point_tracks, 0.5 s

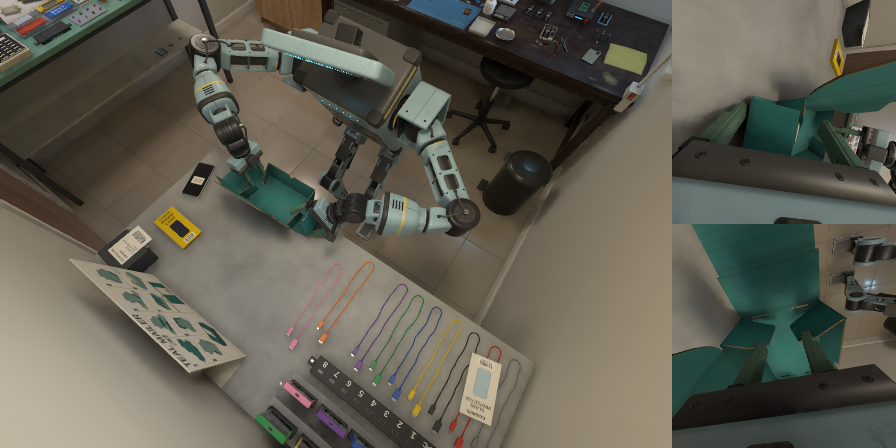R -279 -164 1150, 21 57 80, 57 -73 37, 49. L -107 -5 1088, -79 20 58, -54 -67 -51, 100. Base. Camera 1883, -1 -44 -90
0: (240.8, 151.4, 1.055)
1: (249.4, 183.3, 1.138)
2: (262.3, 170.1, 1.163)
10: (331.0, 213.6, 1.019)
11: (292.0, 208.9, 1.058)
12: (313.3, 233.2, 1.119)
base: (0.000, 0.000, 0.000)

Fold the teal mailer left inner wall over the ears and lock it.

0: (241.1, 153.4, 1.063)
1: (249.4, 184.8, 1.147)
2: (262.4, 171.2, 1.172)
10: (321.8, 202.3, 1.011)
11: (283.6, 202.6, 1.058)
12: (307.8, 227.4, 1.107)
